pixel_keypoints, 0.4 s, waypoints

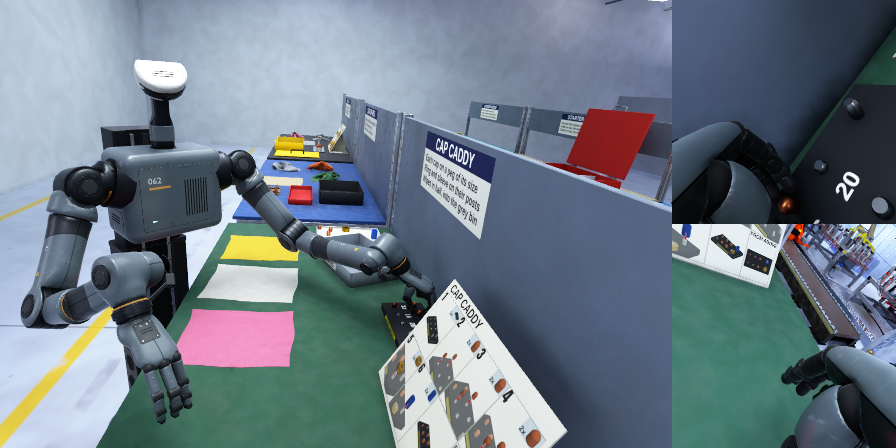R -310 295 719, -6 94 33, 74 27 -62, 96, tips 17 -13 122, 29 106 123, 6 107 125, -18 107 121. L 249 260 1191, 5 92 38, -97 -5 25, 20, tips 17 -29 123, 25 -65 124, 6 -65 125, -13 -42 62. Base. Camera 665, 6 -94 -33

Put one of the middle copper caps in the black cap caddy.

R323657500t500500500 L583571497577623497587624499t501493499i500503499m500503499r500500501 B500500500
